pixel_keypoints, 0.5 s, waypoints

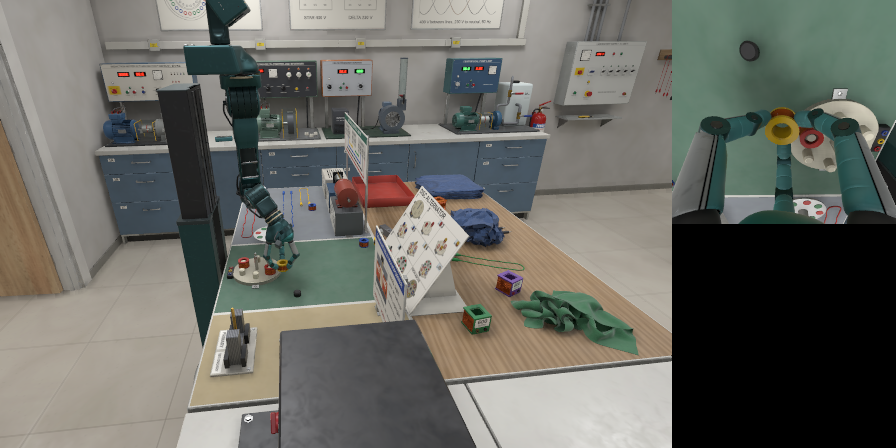R -184 133 1307, 1 91 42, -91 -16 38, 33, tips 0 -26 152, 20 11 152, -22 13 152. Base. Camera 752, -1 -91 -42

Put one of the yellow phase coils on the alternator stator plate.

R413500501419550498413544503t500519491i476486486m525486486 B500500500
